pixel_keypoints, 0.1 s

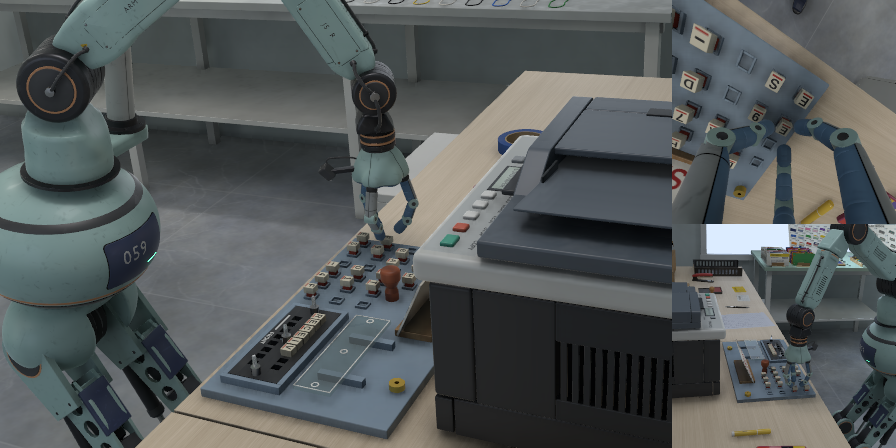R 85 5 1764, 10 89 44, 44 -43 79, 28, tips 0 -21 147, 19 11 147, -19 11 147. Base. Camera 811, -9 -90 -42

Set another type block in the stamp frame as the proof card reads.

R543413502543517503553501501t500499499i500500500m500499500 B500500500
